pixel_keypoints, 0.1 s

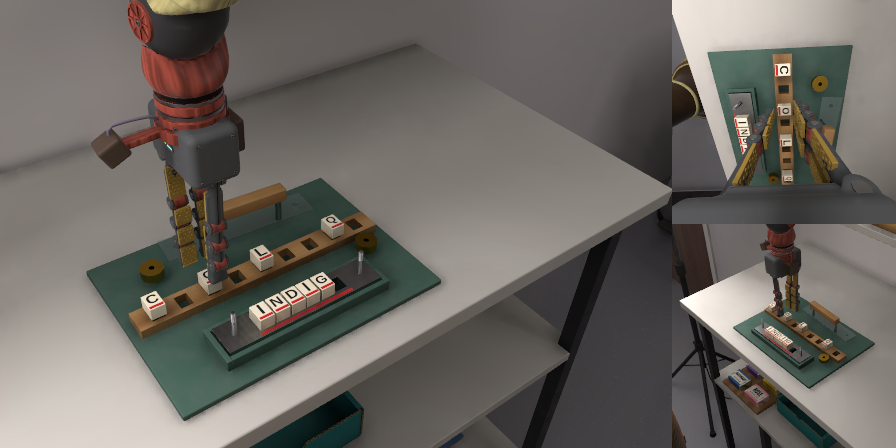R -140 33 777, -3 77 64, -59 -53 61, 31. Camera 597, 3 -77 -64

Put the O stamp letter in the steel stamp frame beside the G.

R362415504382569504361529504
